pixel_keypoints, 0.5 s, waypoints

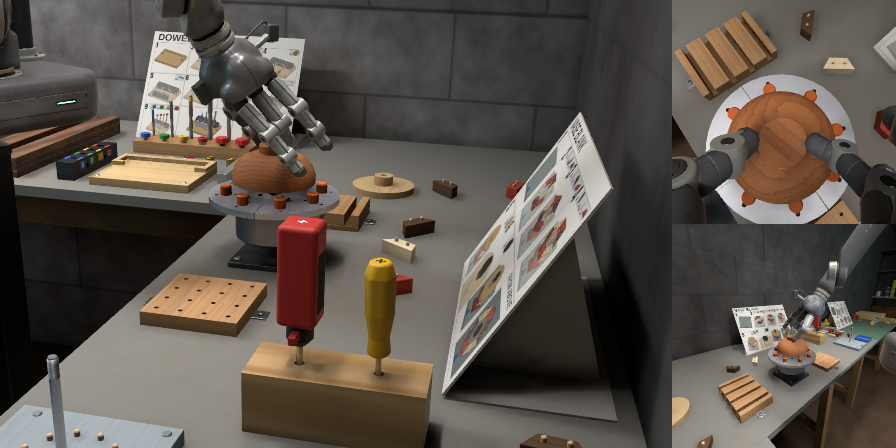R -100 -131 1223, 39 69 60, 63 27 -73, 41, tips 0 -35 176, 30 95 176, 0 30 177, -30 100 175. Camera 478, 3 -94 -33

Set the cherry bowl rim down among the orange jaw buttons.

R401299505428385500445394509t500519494i500500500m500473491r500500500
